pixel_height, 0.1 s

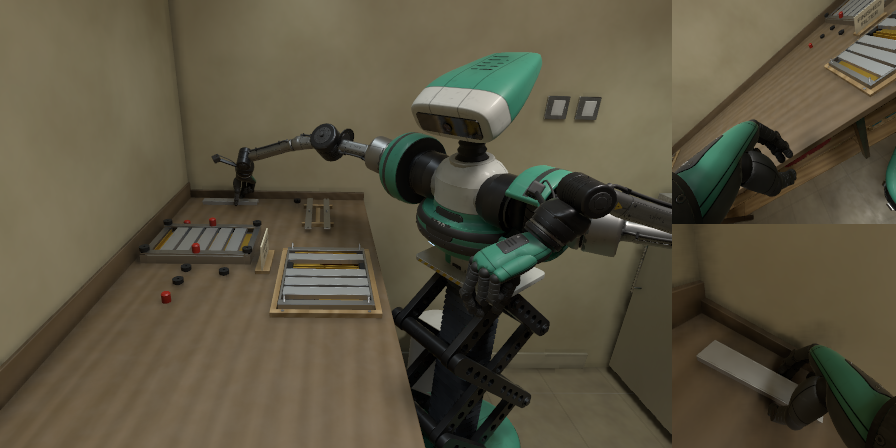R -368 556 1585, -20 98 -1, -3 0 100, 47, tips 15 16 124, 24 78 125, 6 78 125, -10 40 66, -21 39 60. L 253 378 589, 1 100 1, 100 -1 4, 16, tips 15 -31 125, 23 -61 126, 7 -62 126, -10 -40 66, -21 -39 59. Base. Camera 573, 1 38 93, 100 -3 0

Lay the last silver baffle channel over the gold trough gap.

R237198019500500500489t500506500i500495500m500495500l500500500 L487306194500500500501t500500500m500500500r500500500l500500499 B500500500
